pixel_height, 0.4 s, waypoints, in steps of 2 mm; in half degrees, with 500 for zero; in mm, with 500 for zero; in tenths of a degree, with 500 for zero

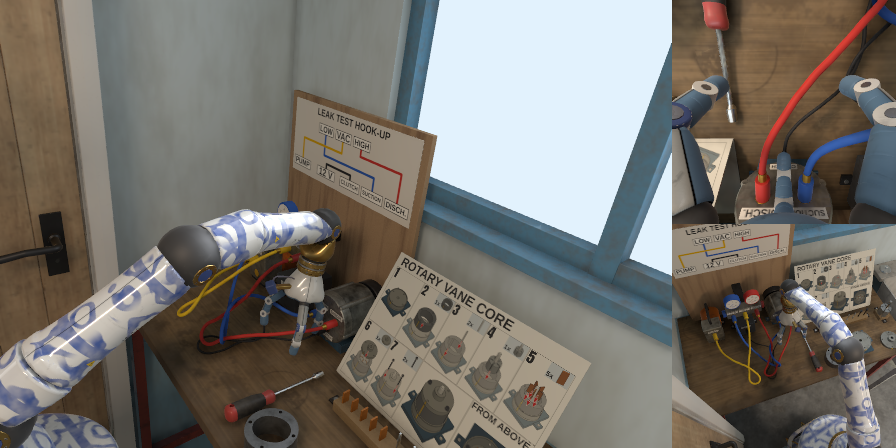R -32 656 862, -19 97 -15, -16 12 98, 117, tips 0 -66 147, 57 33 147, -58 33 146. Base. Camera 1536, 4 41 91, 99 -10 0

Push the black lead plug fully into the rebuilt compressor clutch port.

R293330439500500500501t500500500i500500500m500500500 B500500500
